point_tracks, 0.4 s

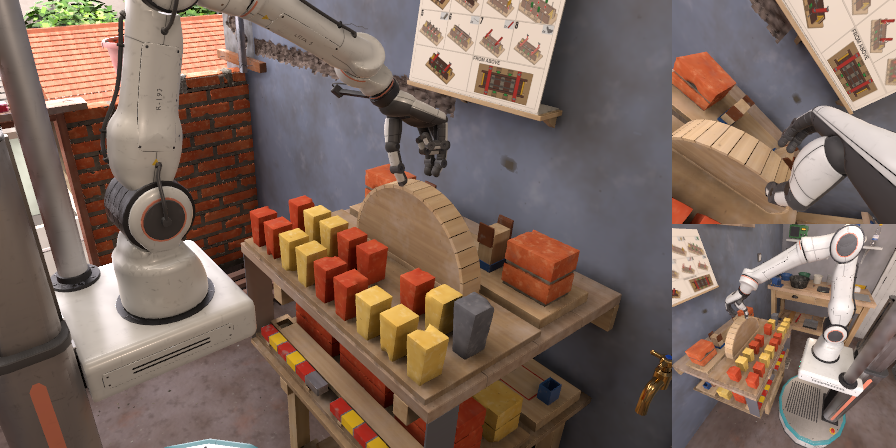R 183 -116 1204, 16 95 27, 81 -28 51, 68, tips 21 22 176, 34 111 178, 9 111 178, -14 57 94, -31 55 85. Base. Camera 709, -1 -89 -46
0: (410.0, 117.6, 1.172)
1: (401.6, 175.8, 1.182)
2: (430.5, 166.8, 1.227)
3: (0.021, 0.022, 0.176)
4: (0.034, 0.111, 0.178)
5: (0.009, 0.111, 0.178)
6: (-0.014, 0.057, 0.094)
7: (-0.031, 0.055, 0.085)
base: (0.000, 0.000, 0.000)

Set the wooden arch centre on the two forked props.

0: (409.0, 135.1, 1.191)
1: (401.5, 192.1, 1.200)
2: (428.9, 183.1, 1.244)
3: (0.021, 0.025, 0.176)
4: (0.034, 0.108, 0.178)
5: (0.009, 0.109, 0.178)
7: (-0.030, 0.055, 0.084)
